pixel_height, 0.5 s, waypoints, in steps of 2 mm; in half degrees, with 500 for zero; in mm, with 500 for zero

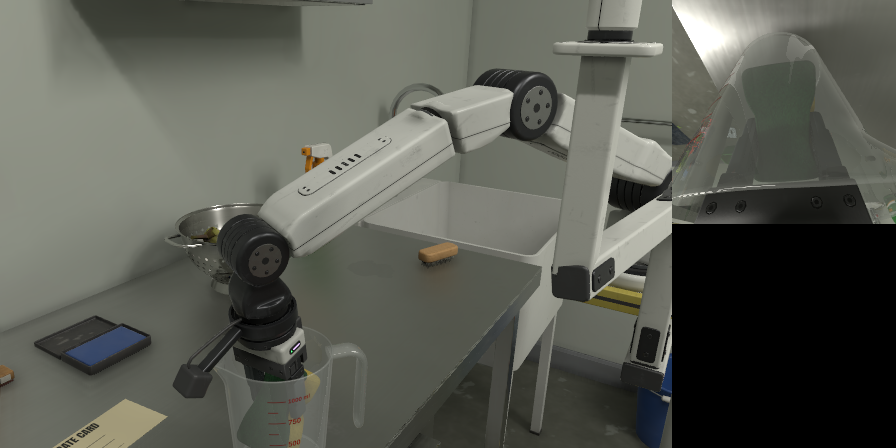R -61 389 549, 9 99 14, -85 0 53, 43. Camera 1374, 0 32 95, 100 -1 0

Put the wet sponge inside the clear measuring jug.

R277410484500500500498
